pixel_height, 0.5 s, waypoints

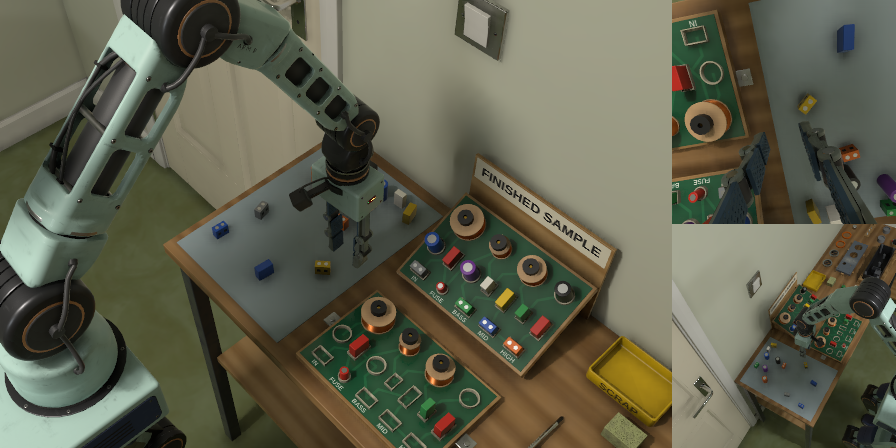R 6 1045 810, 0 100 0, -73 0 68, 40. Base. Camera 1131, -1 77 63, 100 1 0

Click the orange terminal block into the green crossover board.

R339199069501492500500 B500500500
